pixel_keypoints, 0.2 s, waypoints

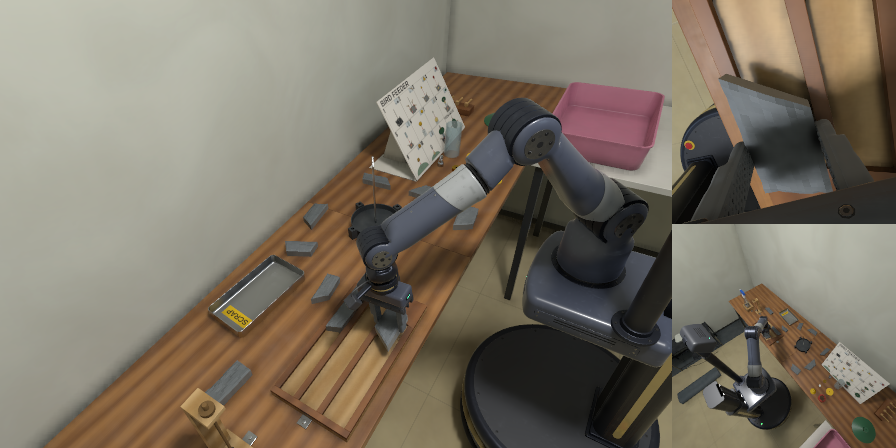R 122 221 973, 19 78 59, -82 -21 54, 52. Base. Camera 866, -10 -76 -64

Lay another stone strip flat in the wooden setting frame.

R546593507564654510541641504 B500500500
